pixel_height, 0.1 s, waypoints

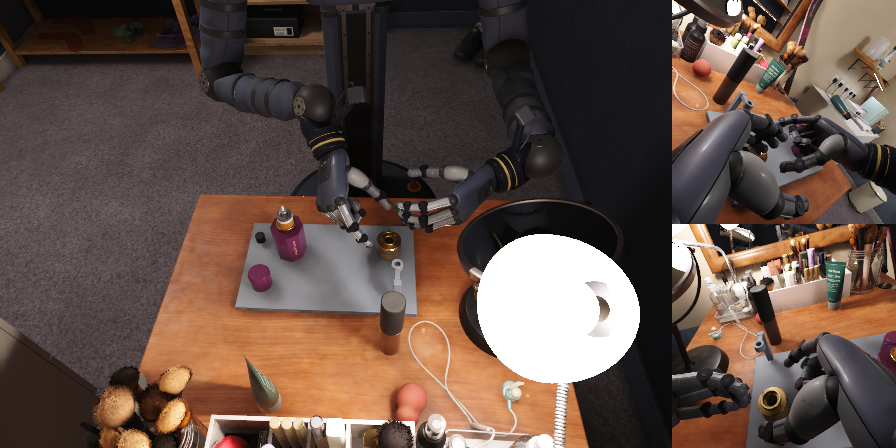R 35 590 474, 67 67 -32, -42 0 -91, 48, tips 15 3 124, 15 90 125, 7 43 74, -10 40 66, -21 40 59. L 93 564 519, -92 22 31, 32 0 95, 68, tips 15 -6 125, 21 -88 125, 4 -88 125, -12 -89 122, -27 -89 109. Camera 674, -4 78 62, 100 5 0

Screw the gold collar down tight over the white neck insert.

R375221083500500499524t500489500i506513500m498528542l500500500 L408189110500499500499t500500500i500500501m500500500r500500500l500498499
